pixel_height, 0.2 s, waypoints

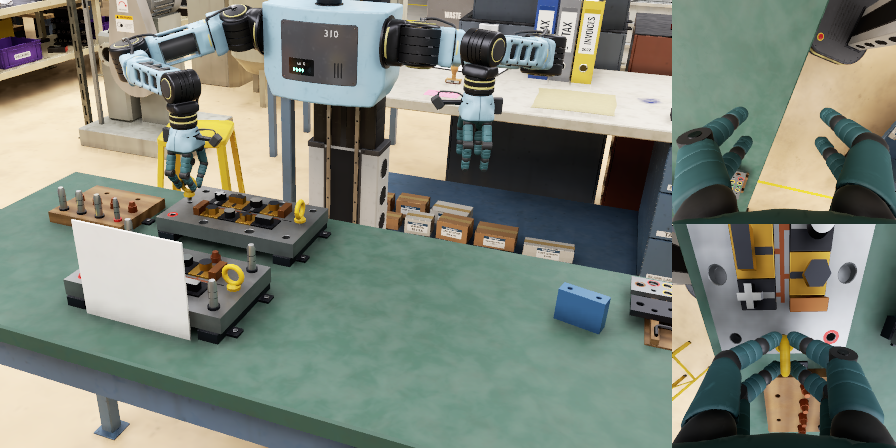R -324 616 1455, 0 100 -1, -37 -1 -93, 3, tips 19 -9 129, 19 11 130, -19 11 130, -19 -9 130. L 284 502 1343, 0 100 0, 5 0 100, 75, tips 18 45 131, 19 -45 131, -19 -45 132, -19 44 131. Base. Camera 717, 1 44 90, 100 -1 0

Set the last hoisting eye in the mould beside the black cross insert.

R188184096499501501497t500514493i500477487m500478488r500522488 L471155215500500500501t500500500i500500500m500500500r500500500 B500500500
